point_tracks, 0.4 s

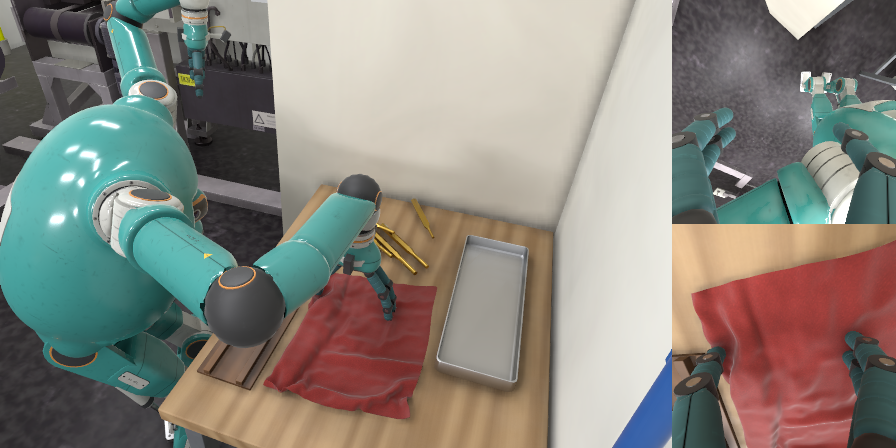R 34 142 952, -2 80 60, 93 24 -29, 126, tips 0 -73 146, 12 72 147, -12 73 147. L -349 -359 1271, -10 81 57, 25 58 -78, 106, tips 0 62 145, 12 -61 146, -12 -61 146. Base. Camera 1583, 1 -80 -60
0: (355.2, 249.2, 0.880)
1: (317.4, 287.1, 0.973)
2: (389.6, 308.6, 0.931)
3: (0.000, -0.073, 0.146)
4: (0.012, 0.072, 0.147)
5: (-0.012, 0.073, 0.147)
10: (194.7, 32.7, 1.202)
11: (198.4, 90.8, 1.221)
12: (196.4, 72.9, 1.320)
13: (0.000, 0.062, 0.145)
14: (0.012, -0.061, 0.146)
15: (-0.012, -0.061, 0.146)
base: (0.000, 0.000, 0.000)

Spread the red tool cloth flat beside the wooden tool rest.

0: (358.4, 251.1, 0.879)
1: (320.6, 289.2, 0.972)
2: (393.0, 310.3, 0.930)
3: (0.000, -0.078, 0.145)
4: (0.012, 0.073, 0.146)
5: (-0.012, 0.074, 0.146)
10: (194.8, 32.8, 1.202)
11: (198.5, 90.9, 1.221)
12: (196.5, 73.0, 1.320)
13: (0.000, 0.063, 0.145)
14: (0.012, -0.061, 0.147)
